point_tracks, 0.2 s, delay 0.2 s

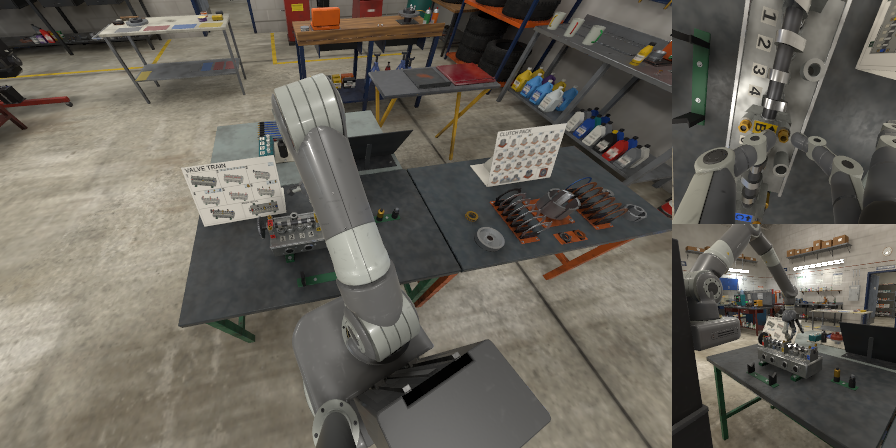R -90 -73 975, 0 57 82, -40 -75 52, 18, tips 0 -22 176, 30 123 158, 0 19 178, -30 124 157. Base. Head -26 55. Camera 959, 0 -58 -82
0: (311.9, 186.7, 0.876)
1: (315.9, 209.4, 0.965)
2: (312.8, 203.1, 0.985)
3: (0.000, -0.022, 0.176)
4: (0.030, 0.123, 0.158)
5: (0.000, 0.019, 0.178)
6: (-0.030, 0.124, 0.157)
base: (0.000, 0.000, 0.000)
head: (-0.459, 0.957)

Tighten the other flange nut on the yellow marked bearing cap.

0: (311.9, 186.7, 0.876)
1: (318.5, 207.1, 0.971)
2: (310.0, 205.6, 0.976)
4: (0.030, 0.125, 0.157)
head: (-0.457, 0.958)
